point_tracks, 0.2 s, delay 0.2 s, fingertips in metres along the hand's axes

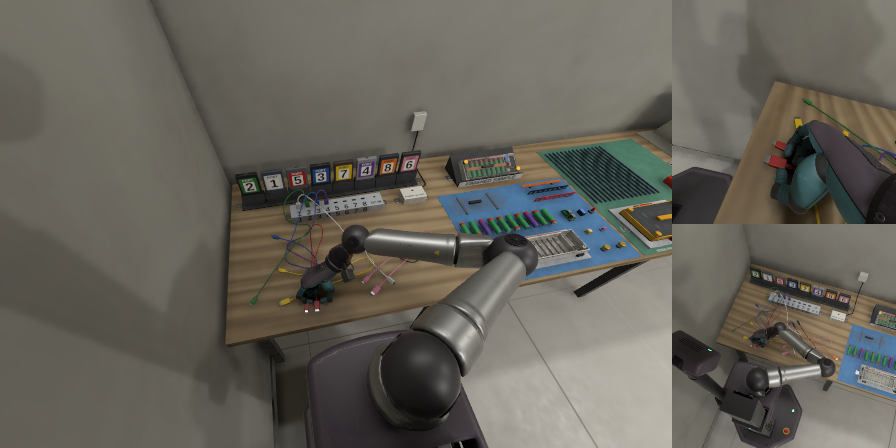R -57 231 784, 1 88 47, -100 3 -2, 9, tips 18 29 106, 18 63 106, 6 43 75, -10 40 67, -22 39 60. Base. Camera 762, 0 -61 -79
0: (313.1, 269.6, 0.727)
1: (320.2, 302.3, 0.784)
2: (310.3, 302.6, 0.783)
3 thumb: (0.018, 0.029, 0.106)
4 index: (0.018, 0.063, 0.106)
5 middle: (0.006, 0.043, 0.075)
6 ring: (-0.010, 0.040, 0.067)
7 little: (-0.022, 0.039, 0.060)
base: (0.000, 0.000, 0.000)

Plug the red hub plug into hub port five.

0: (313.0, 270.1, 0.729)
1: (320.7, 302.7, 0.786)
2: (310.2, 303.1, 0.785)
3 thumb: (0.018, 0.029, 0.107)
4 index: (0.017, 0.066, 0.109)
7 little: (-0.021, 0.039, 0.060)
